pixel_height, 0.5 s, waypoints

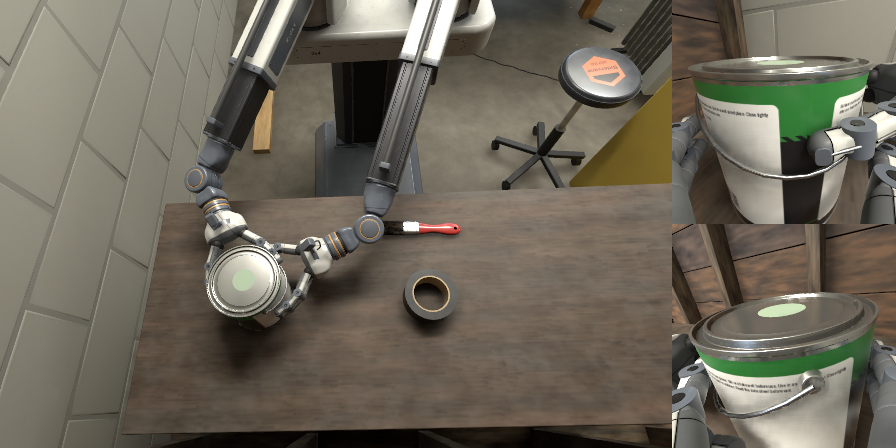R -230 774 247, 46 13 -88, -89 8 -45, 126, tips 0 -74 146, 12 79 144, -12 80 143. L -184 793 239, -90 13 -42, -41 8 91, 126, tips 0 79 142, 12 -80 142, -12 -80 142. Camera 885, -4 91 42, 100 5 0

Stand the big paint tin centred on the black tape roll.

R244274111500500500495t500535506i500477507m500474509 L262282091t500508496i500494498m500494497
